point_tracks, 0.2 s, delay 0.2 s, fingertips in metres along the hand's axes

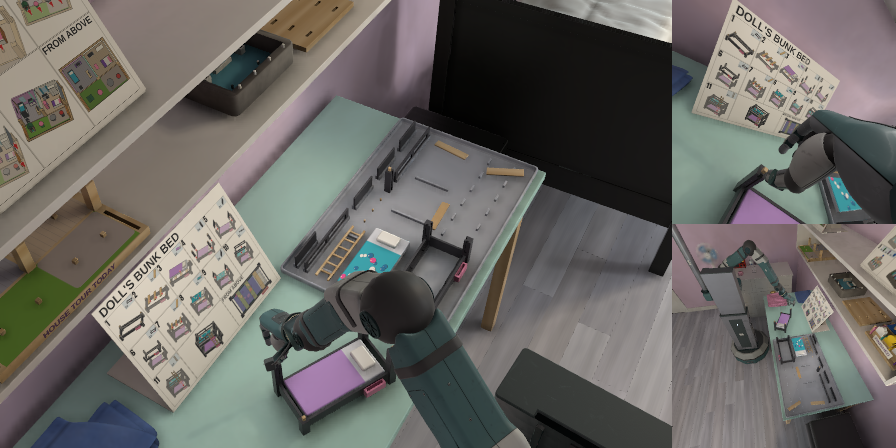R -125 253 1553, -8 67 74, -51 -66 54, 17, tips 15 24 125, 16 69 125, 6 43 74. Base. Camera 1508, -1 -66 -75
0: (274.7, 313.5, 1.464)
1: (277.6, 354.8, 1.543)
2: (269.0, 341.0, 1.563)
3 thumb: (0.015, 0.024, 0.125)
4 index: (0.016, 0.069, 0.125)
5 middle: (0.006, 0.043, 0.074)
base: (0.000, 0.000, 0.000)

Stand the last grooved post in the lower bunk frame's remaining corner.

0: (274.8, 313.6, 1.464)
1: (277.7, 355.0, 1.543)
2: (269.1, 341.2, 1.563)
4 index: (0.015, 0.069, 0.125)
base: (-0.003, 0.000, 0.000)
